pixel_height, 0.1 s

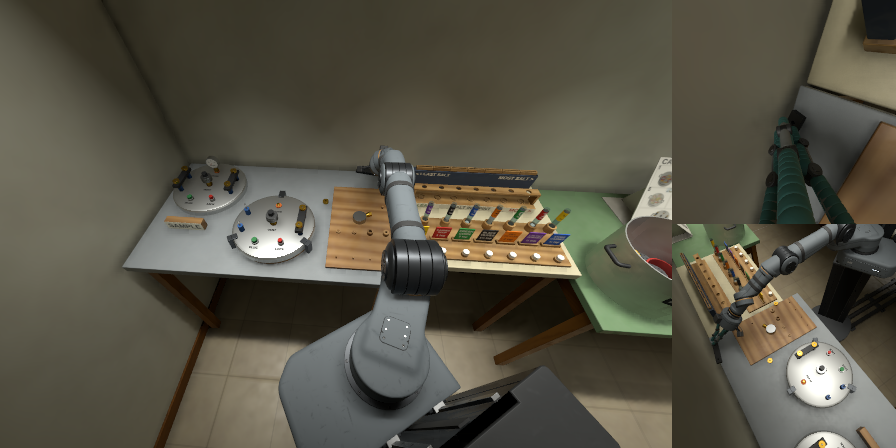R 200 784 969, 8 69 72, 81 37 -45, 11. Base. Head -28 51. Camera 837, 0 78 63, 100 0 0

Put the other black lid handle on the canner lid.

R378167053500499498496 B500500500
